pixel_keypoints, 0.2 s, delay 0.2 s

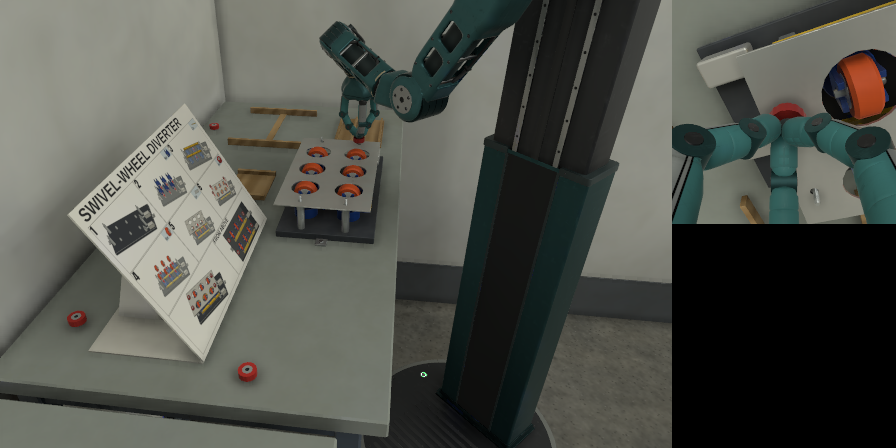R 58 -231 1304, -2 83 56, -82 30 -48, 2, tips 0 -12 152, 7 4 150, -7 4 150. Base. Camera 632, 1 -84 -55

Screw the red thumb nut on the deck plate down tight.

R523289497523356501519362491t500498501i504503503m496503503 B500500500
